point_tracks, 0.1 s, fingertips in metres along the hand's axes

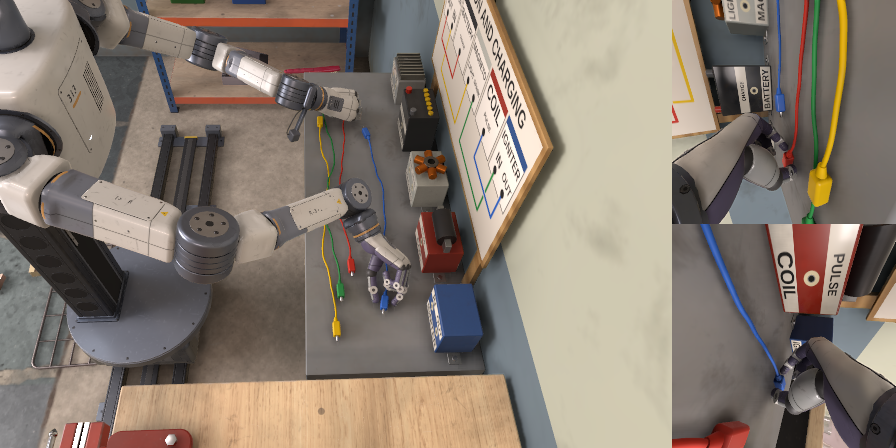R 103 154 1032, -14 98 12, 99 15 -6, 13, tips 15 27 124, 15 67 125, 6 44 74, -10 40 66, -21 39 60. L 35 -305 1354, 22 -18 96, -94 -29 17, 13, tips 14 -27 124, 15 -66 125, 6 -44 74, -10 -40 66, -22 -39 60. Base. Camera 1741, 4 -58 -82
0: (393.5, 240.7, 1.018)
1: (376.7, 296.0, 1.033)
2: (392.5, 298.5, 1.031)
3 thumb: (0.015, 0.027, 0.124)
4 index: (0.015, 0.067, 0.125)
5 middle: (0.006, 0.044, 0.074)
6 ring: (-0.010, 0.040, 0.066)
7 little: (-0.021, 0.039, 0.060)
10: (338.3, 109.5, 1.239)
11: (342.2, 109.5, 1.356)
12: (353.6, 112.5, 1.351)
13 thumb: (0.014, -0.027, 0.124)
14 index: (0.015, -0.066, 0.125)
15 middle: (0.006, -0.044, 0.074)
16 ring: (-0.010, -0.040, 0.066)
17 little: (-0.022, -0.039, 0.060)
base: (0.000, 0.000, 0.000)

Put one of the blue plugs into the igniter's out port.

0: (393.6, 240.7, 1.018)
1: (377.9, 296.1, 1.033)
2: (391.5, 298.3, 1.032)
3 thumb: (0.015, 0.033, 0.124)
4 index: (0.015, 0.064, 0.126)
5 middle: (0.006, 0.044, 0.075)
6 ring: (-0.010, 0.040, 0.067)
10: (338.3, 109.7, 1.240)
11: (342.9, 109.9, 1.357)
12: (353.0, 112.5, 1.352)
13 thumb: (0.016, -0.032, 0.124)
14 index: (0.015, -0.062, 0.125)
15 middle: (0.006, -0.044, 0.075)
17 little: (-0.021, -0.039, 0.060)
